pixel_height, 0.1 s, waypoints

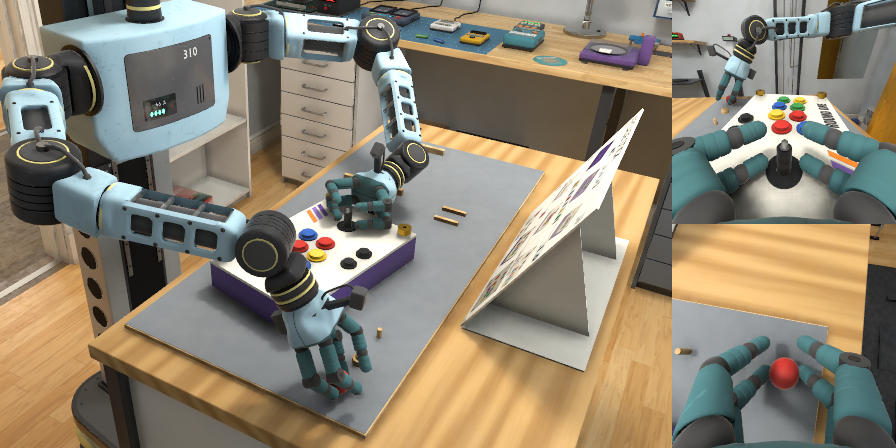R 37 641 662, 49 85 -16, -31 0 -95, 27, tips 18 -22 131, 19 21 131, -19 22 131, -19 -22 131. L 31 587 997, -57 10 -81, -82 0 57, 29, tips 18 23 109, 19 -23 109, -19 -23 109, -19 23 109. Base. Camera 679, 2 52 86, 100 -3 0

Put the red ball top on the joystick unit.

R347370047500500500499t500500500i500501501m500484495r500518494 L342214096500500500503t500503501i500497501m500498501r500502501 B500500500
